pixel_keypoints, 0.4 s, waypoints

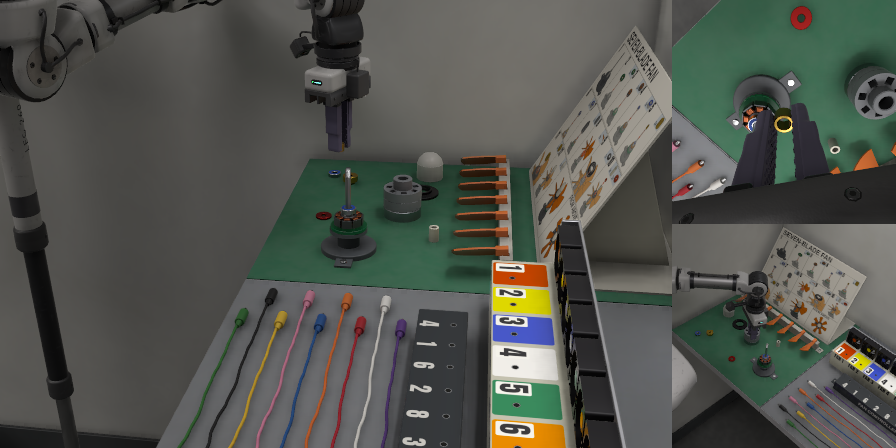R 5 -127 1376, 2 91 42, 55 -36 75, 14. Base. Camera 1437, -1 -91 -42

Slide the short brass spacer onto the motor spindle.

R509256454506378459514373452 B500500500
